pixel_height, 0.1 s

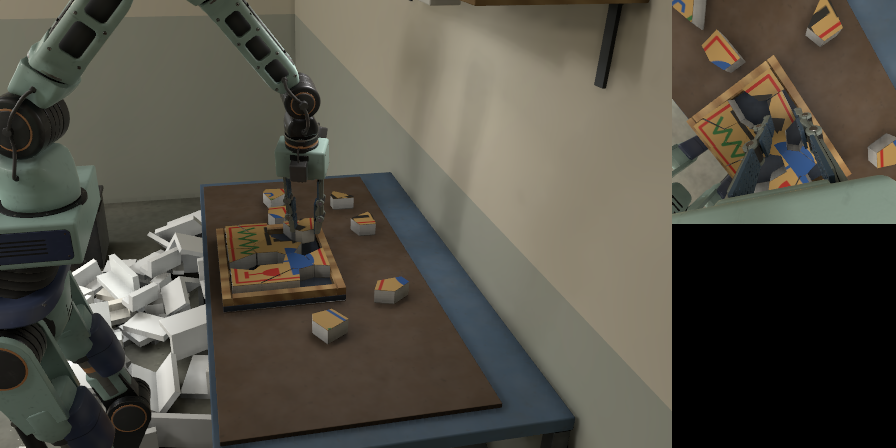R -55 590 1210, 2 98 18, 99 0 -13, 36. Base. Camera 683, 1 44 90, 100 -1 0

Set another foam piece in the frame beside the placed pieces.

R305228077500500500497 B500500500
